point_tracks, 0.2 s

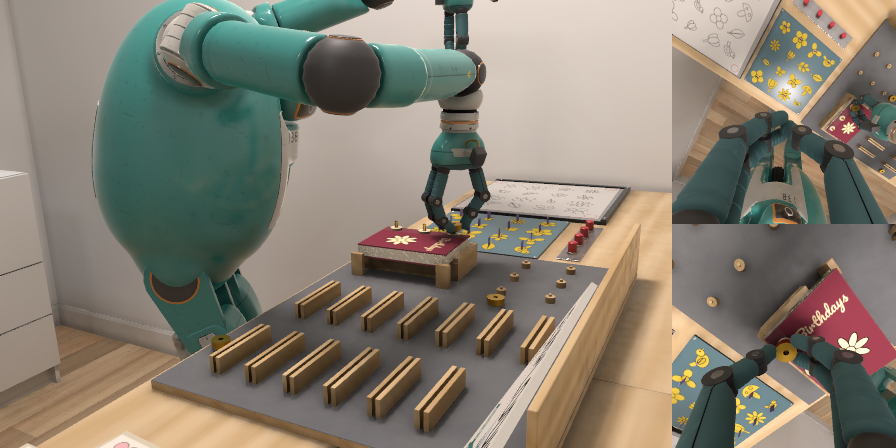R 195 -5 1073, 1 97 25, -96 8 -28, 15, tips 0 -16 145, 12 15 147, -12 17 147. L 231 -308 1243, 5 96 26, 1 26 -96, 0, tips 0 5 144, 12 -4 147, -12 -4 147. Base. Camera 375, -5 -96 -26
0: (457.5, 146.5, 1.043)
1: (464.6, 219.2, 1.078)
2: (445.0, 220.9, 1.068)
3: (0.000, -0.016, 0.145)
4: (0.012, 0.015, 0.147)
5: (-0.012, 0.017, 0.147)
10: (457.3, -7.8, 1.212)
11: (458.4, 59.5, 1.234)
12: (456.4, 59.3, 1.253)
13: (0.000, 0.005, 0.144)
14: (0.012, -0.004, 0.147)
15: (-0.012, -0.004, 0.147)
base: (0.000, 0.000, 0.000)

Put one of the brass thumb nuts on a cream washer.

0: (458.0, 146.7, 1.040)
1: (461.6, 220.5, 1.070)
2: (449.0, 220.0, 1.074)
3: (0.000, -0.003, 0.139)
4: (0.012, 0.007, 0.144)
5: (-0.012, 0.004, 0.142)
10: (457.4, -7.7, 1.212)
11: (458.5, 59.7, 1.234)
12: (456.5, 59.4, 1.253)
13: (0.000, 0.003, 0.144)
14: (0.012, -0.001, 0.145)
15: (-0.012, -0.001, 0.146)
